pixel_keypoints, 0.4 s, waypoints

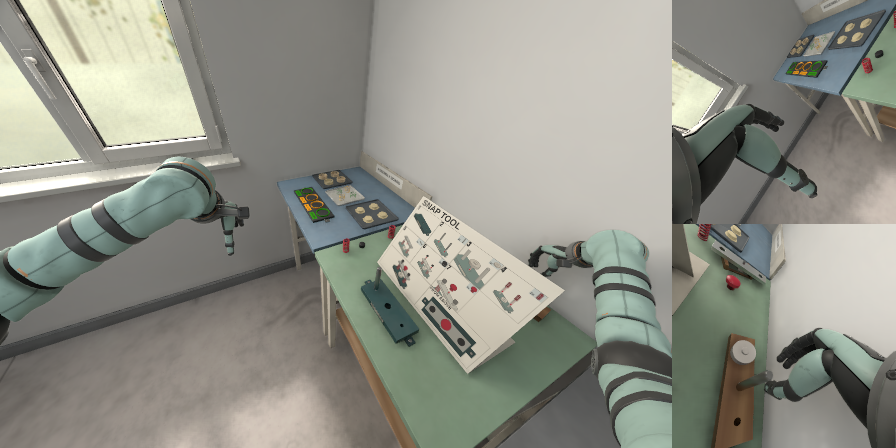R 605 136 676, -1 79 61, 9 -61 79, 30, tips 13 18 104, 17 61 106, 3 61 105. L -233 28 521, -1 80 61, 15 60 -79, 81, tips 13 10 103, 18 -89 104, 3 -90 105. Base. Camera 1455, 1 -79 -61

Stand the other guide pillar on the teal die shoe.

R714538540696588542687572529t500500500i500500500m500500500 L383448500394539500403497500 B500500500
